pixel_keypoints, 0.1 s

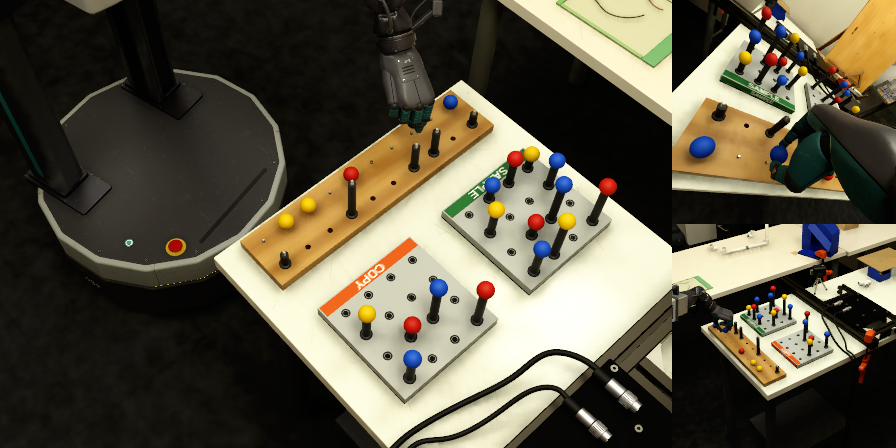R 135 -182 1493, 1 53 85, 35 79 -50, 6, tips 15 29 121, 16 66 122, 7 33 76, -8 29 69, -17 31 61. Base. Camera 1239, -1 -53 -85

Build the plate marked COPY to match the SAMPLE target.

R590256471583323472588336474t500504499i500496499m500500499r500500498l500501501 B500500500
